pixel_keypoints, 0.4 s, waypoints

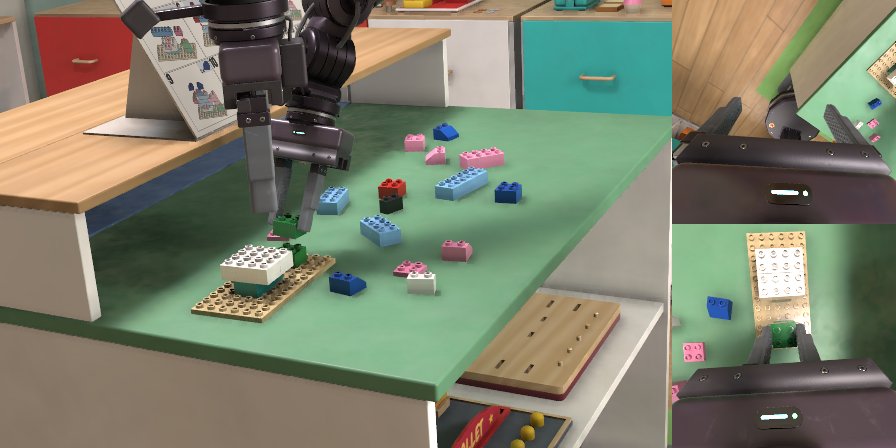R -57 -6 1404, -20 98 -3, -90 -17 40, 31. L -63 -41 956, 8 94 33, -8 -33 94, 110. Base. Camera 519, -8 -94 -33

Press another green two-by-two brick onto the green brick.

R474364502461506506447501498 L412219500 B500500500
